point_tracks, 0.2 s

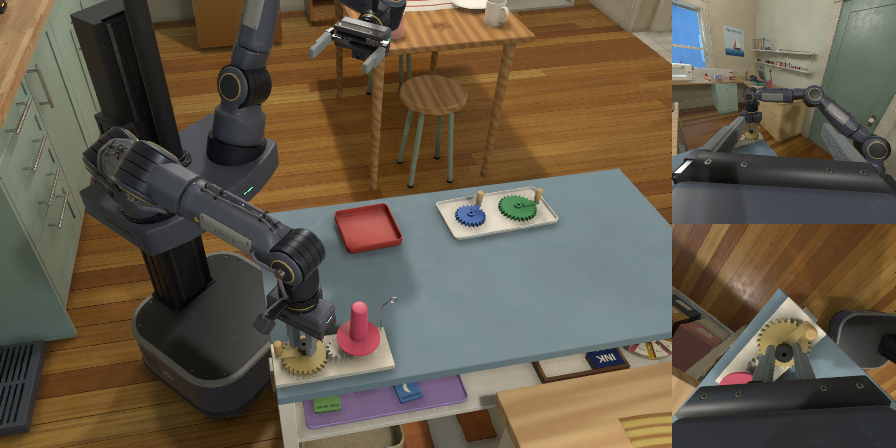R -59 216 1049, 0 74 67, -85 -35 39, 25. L 9 -331 1170, -48 64 -59, -88 -35 34, 110. Base. Camera 1786, -1 -74 -68
0: (299.2, 299.5, 0.969)
1: (312.6, 348.7, 1.041)
2: (292.0, 338.0, 1.058)
10: (366.4, 30.6, 1.241)
11: (311.4, 49.5, 1.192)
12: (368.5, 65.9, 1.148)
base: (0.000, 0.000, 0.000)

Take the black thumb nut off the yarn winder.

0: (300.9, 297.6, 0.971)
1: (309.7, 341.8, 1.051)
2: (298.6, 341.2, 1.052)
10: (366.4, 30.5, 1.242)
11: (311.4, 49.5, 1.192)
12: (368.5, 65.8, 1.149)
